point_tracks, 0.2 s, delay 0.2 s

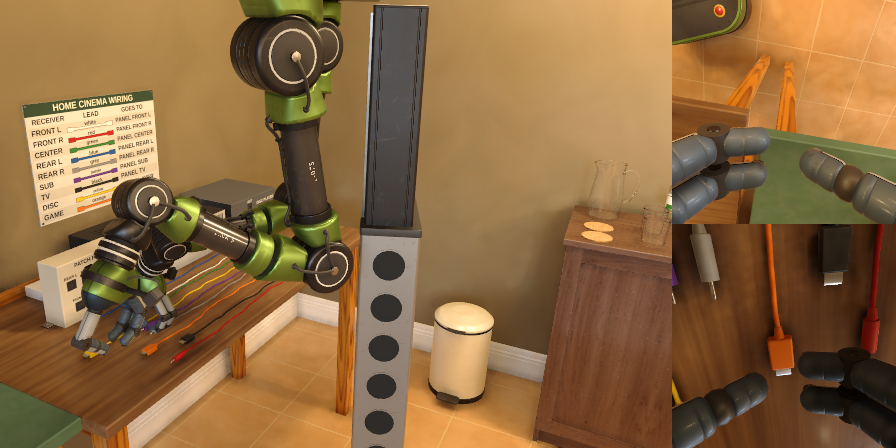R -426 242 1302, -1 97 24, 90 11 -41, 17, tips 0 -18 129, 12 16 130, -12 16 130. L -349 193 880, -14 91 39, -37 32 -87, 18, tips 0 18 129, 12 -17 131, -12 -17 131. Base. Camera 726, 3 -94 -33
0: (146.1, 278.7, 1.273)
1: (143.7, 326.5, 1.310)
2: (156.2, 329.6, 1.295)
3: (0.000, -0.018, 0.129)
4: (0.012, 0.016, 0.130)
5: (-0.012, 0.016, 0.130)
10: (109.1, 279.8, 0.833)
11: (101.7, 353.3, 0.863)
12: (118.9, 341.0, 0.896)
13: (0.000, 0.018, 0.129)
14: (0.012, -0.017, 0.131)
15: (-0.012, -0.017, 0.131)
base: (0.000, 0.000, 0.000)

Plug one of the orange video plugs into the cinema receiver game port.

0: (146.8, 282.1, 1.273)
1: (143.9, 329.9, 1.310)
2: (156.4, 333.1, 1.294)
4: (0.012, 0.017, 0.130)
5: (-0.012, 0.017, 0.130)
10: (109.4, 279.8, 0.833)
11: (101.7, 353.3, 0.864)
12: (119.0, 340.9, 0.897)
